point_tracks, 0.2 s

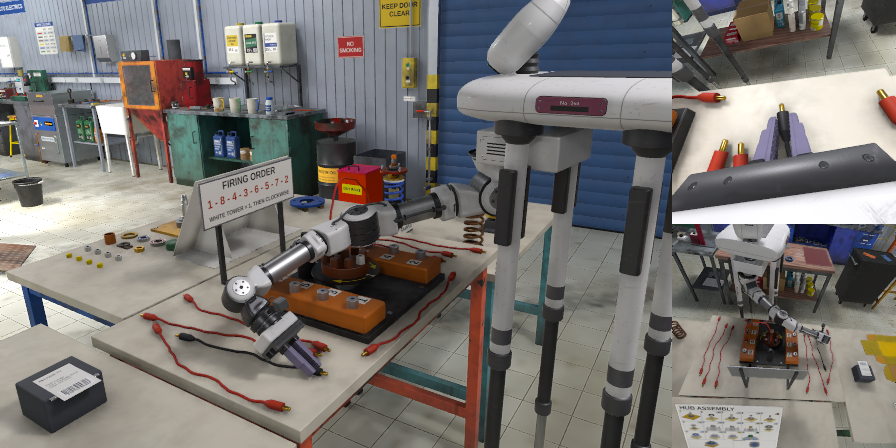R -51 302 1157, 73 67 -16, -45 29 -84, 16. Base. Camera 662, -4 -95 -31
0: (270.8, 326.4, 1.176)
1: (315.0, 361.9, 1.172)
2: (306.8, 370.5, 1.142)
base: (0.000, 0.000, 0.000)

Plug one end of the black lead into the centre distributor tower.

0: (271.3, 318.1, 1.171)
1: (313.4, 356.2, 1.161)
2: (308.8, 360.8, 1.144)
